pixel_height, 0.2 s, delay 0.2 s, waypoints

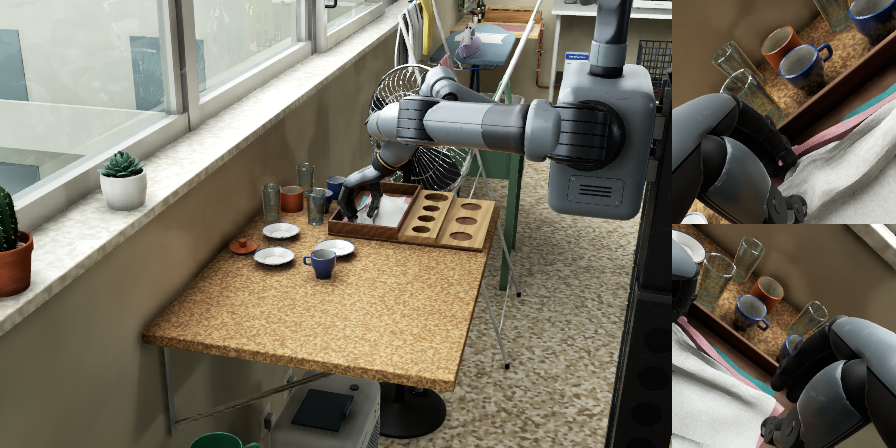R 158 655 2003, 0 100 -3, -97 1 23, 23, tips 17 27 123, 25 67 125, 6 67 125, -14 67 121. L 64 746 1858, 1 100 2, 94 0 -33, 26, tips 16 -25 123, 25 -67 125, 6 -67 124, -14 -68 121. Base. Camera 794, 0 39 92, 100 0 0

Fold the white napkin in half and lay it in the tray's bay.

R396157138500500500501t500500500i500500500m500500500r501499500 L361212043500500499499t500501500i500500500m500500500r500501500 B500500500
